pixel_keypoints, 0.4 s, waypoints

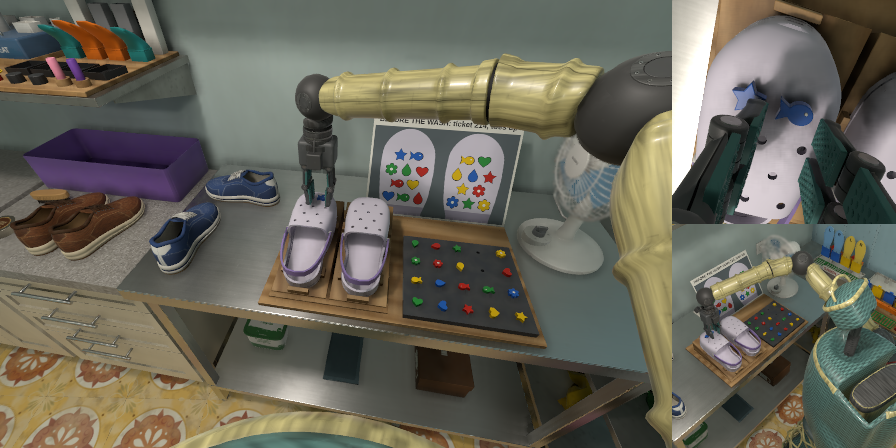R -41 -74 745, -1 78 63, 99 11 -13, 35. Base. Camera 615, 0 -74 -67

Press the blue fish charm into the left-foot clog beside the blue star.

R482385502472452495494455495 B500500500
